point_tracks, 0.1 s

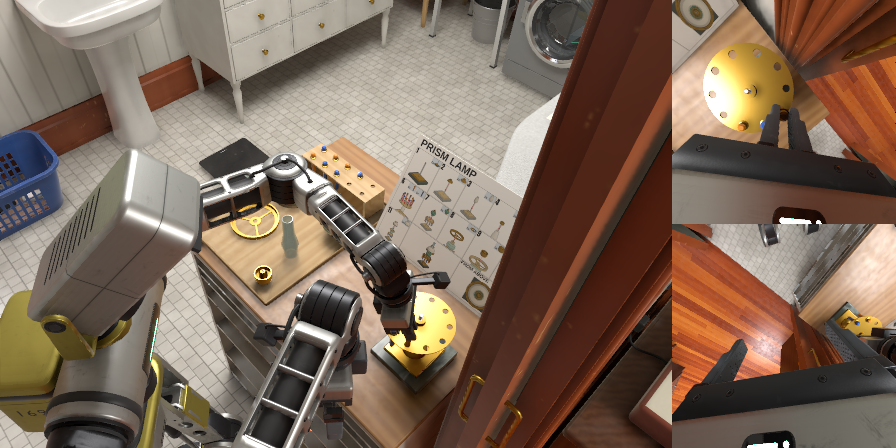R -5 238 792, 0 66 75, -5 -75 66, 110. L 146 207 1081, 31 67 68, -19 74 -64, 13. Base. Camera 1151, 0 -66 -75
0: (330.5, 348.3, 0.702)
1: (333.7, 435.1, 0.750)
2: (329.2, 348.5, 0.835)
10: (395.4, 293.1, 0.999)
11: (408.8, 336.4, 1.070)
12: (410.6, 321.9, 1.091)
base: (0.000, 0.000, 0.000)

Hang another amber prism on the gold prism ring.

0: (330.6, 348.3, 0.702)
1: (333.8, 435.0, 0.750)
2: (329.3, 348.5, 0.835)
10: (394.1, 302.0, 1.021)
11: (407.7, 341.7, 1.095)
12: (408.9, 331.6, 1.110)
